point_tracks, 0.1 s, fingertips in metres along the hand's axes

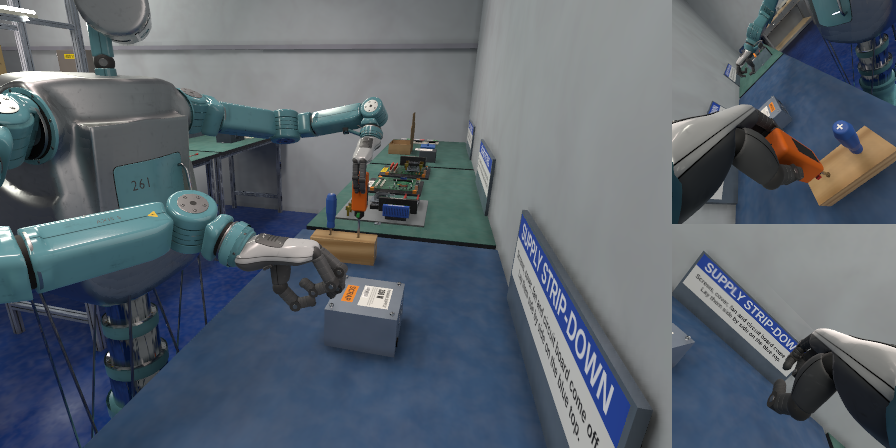R -17 116 579, 48 85 20, 85 -41 -32, 9, tips 17 30 106, 18 64 108, 6 43 74. L 68 -105 1131, -2 94 33, 22 -32 92, 35, tips 15 -20 124, 20 -69 125, 3 -70 125. Base. Camera 500, 2 -94 -33
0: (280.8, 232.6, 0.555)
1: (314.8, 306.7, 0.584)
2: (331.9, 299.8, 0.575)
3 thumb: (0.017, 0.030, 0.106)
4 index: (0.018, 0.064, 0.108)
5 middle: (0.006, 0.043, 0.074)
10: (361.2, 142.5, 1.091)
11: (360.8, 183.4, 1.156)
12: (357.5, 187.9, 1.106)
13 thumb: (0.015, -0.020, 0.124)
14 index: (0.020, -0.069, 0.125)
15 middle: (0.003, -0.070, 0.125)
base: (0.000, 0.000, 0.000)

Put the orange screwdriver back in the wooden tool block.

0: (280.6, 232.9, 0.556)
1: (314.5, 307.0, 0.584)
2: (331.6, 300.1, 0.575)
3 thumb: (0.017, 0.029, 0.107)
5 middle: (0.006, 0.044, 0.074)
10: (360.8, 152.0, 1.100)
11: (360.1, 192.7, 1.158)
12: (357.7, 196.2, 1.121)
13 thumb: (0.020, -0.071, 0.099)
14 index: (0.020, -0.036, 0.110)
15 middle: (0.005, -0.052, 0.118)
